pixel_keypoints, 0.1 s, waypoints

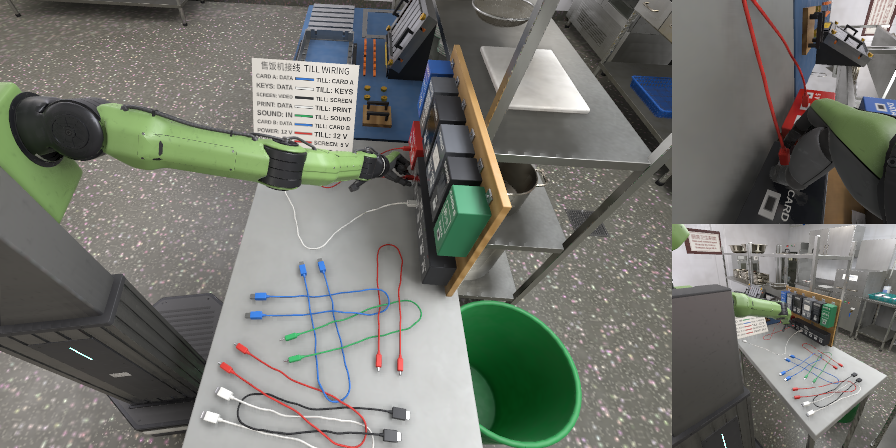R 225 -141 1067, 79 45 42, 9 -76 65, 11, tips 16 30 124, 16 67 126, 7 44 65, -10 42 58. Base. Camera 1628, 2 -61 -79

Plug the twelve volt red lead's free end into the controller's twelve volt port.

R541400498570436496569424501t500500500i499498499m500500507r500500504 B500500500
